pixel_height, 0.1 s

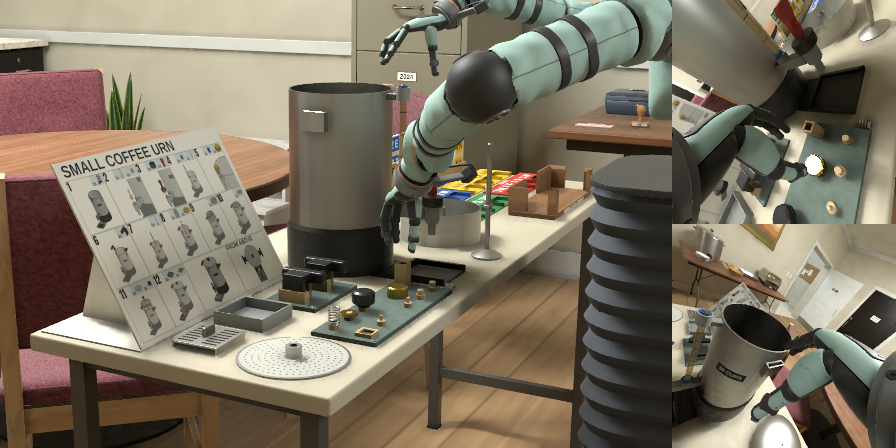R 142 186 2016, -20 93 -30, -96 -25 -13, 81, tips 13 -10 103, 18 89 104, 3 90 105. L 110 447 1690, 1 100 1, 47 0 -88, 48, tips 13 -9 104, 20 -69 105, 5 -70 105. Base. Camera 548, 0 24 97, 100 0 0

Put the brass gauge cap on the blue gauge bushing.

R410064363t500500500i500500500 L400265063499491501501t500500500i500500500 B500500500
